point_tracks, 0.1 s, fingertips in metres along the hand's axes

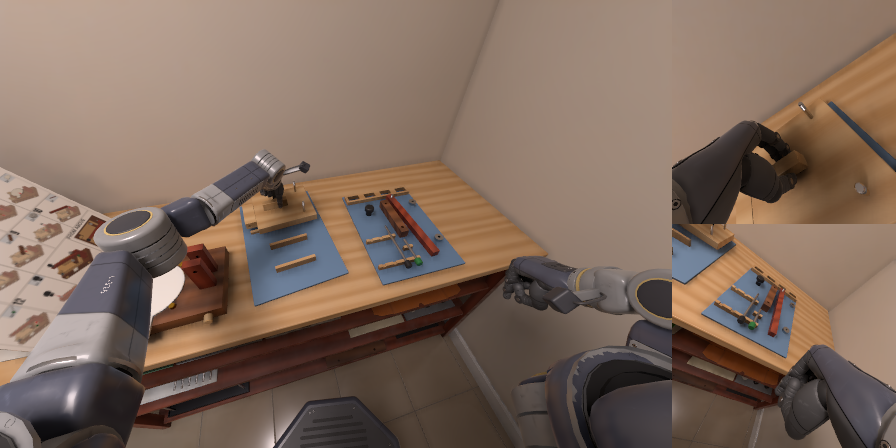R 365 149 471, 0 70 71, -9 -71 70, 0, tips 21 44 80, 17 48 124, 6 44 75, -10 40 66, -22 38 59. L -201 -78 793, 0 70 72, 37 66 -65, 14, tips 15 -32 124, 24 -61 125, 6 -61 125, -10 -40 59, -21 -39 54. Base. Camera 574, 0 -70 -72
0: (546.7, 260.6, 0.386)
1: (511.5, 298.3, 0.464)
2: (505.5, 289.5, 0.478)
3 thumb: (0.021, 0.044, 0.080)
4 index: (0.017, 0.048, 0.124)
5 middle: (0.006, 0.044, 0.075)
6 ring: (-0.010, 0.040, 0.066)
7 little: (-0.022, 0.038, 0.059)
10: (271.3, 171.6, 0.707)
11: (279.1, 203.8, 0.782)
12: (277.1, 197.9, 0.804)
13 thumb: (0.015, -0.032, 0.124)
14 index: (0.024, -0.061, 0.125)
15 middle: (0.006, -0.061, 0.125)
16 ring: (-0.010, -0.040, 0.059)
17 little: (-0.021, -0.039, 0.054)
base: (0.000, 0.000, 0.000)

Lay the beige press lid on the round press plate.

0: (546.4, 260.4, 0.386)
1: (511.3, 298.2, 0.465)
2: (505.3, 289.3, 0.479)
4 index: (0.017, 0.047, 0.125)
5 middle: (0.006, 0.044, 0.074)
6 ring: (-0.010, 0.040, 0.067)
10: (270.2, 166.6, 0.694)
11: (277.9, 198.7, 0.774)
12: (276.7, 195.2, 0.787)
13 thumb: (0.018, -0.057, 0.115)
14 index: (0.022, -0.049, 0.120)
15 middle: (0.005, -0.048, 0.120)
16 ring: (-0.010, -0.041, 0.057)
17 little: (-0.021, -0.040, 0.052)
